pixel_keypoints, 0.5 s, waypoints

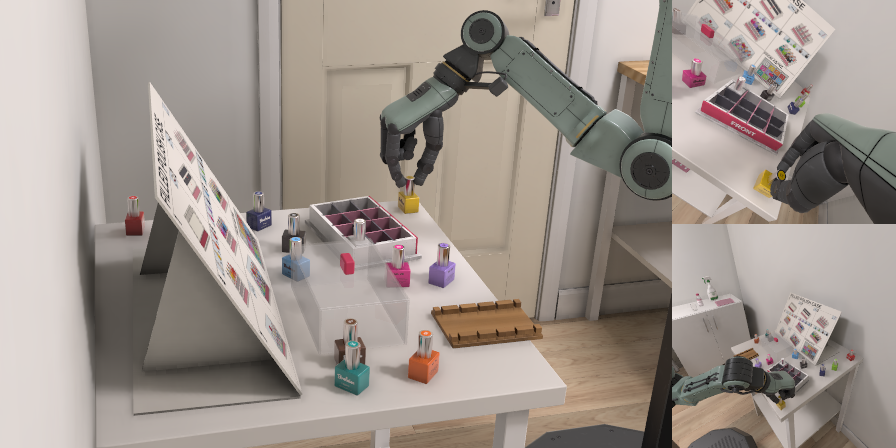R 123 -80 1543, -2 91 42, -97 8 -22, 3, tips 19 40 148, 22 71 150, 8 53 85, -13 48 75. Base. Camera 632, 2 -91 -42

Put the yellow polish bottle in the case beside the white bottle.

R558291454563395459552397460t501510498i501491497m500500493r500501495 B500500500
